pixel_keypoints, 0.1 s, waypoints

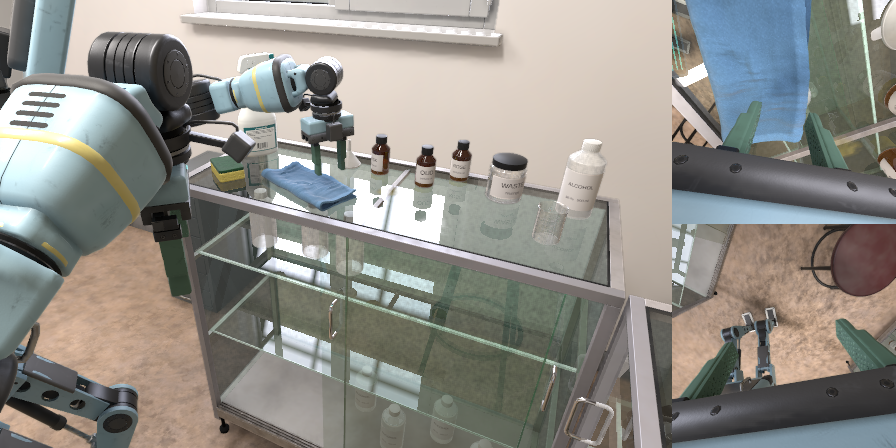R -184 35 547, 0 86 51, 28 49 -83, 110. L -15 -134 1093, 5 87 50, 89 -26 37, 50. Camera 1453, 0 -86 -50

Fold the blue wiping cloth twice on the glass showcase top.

R325400502344502501344591500 L476332528493399529465407534
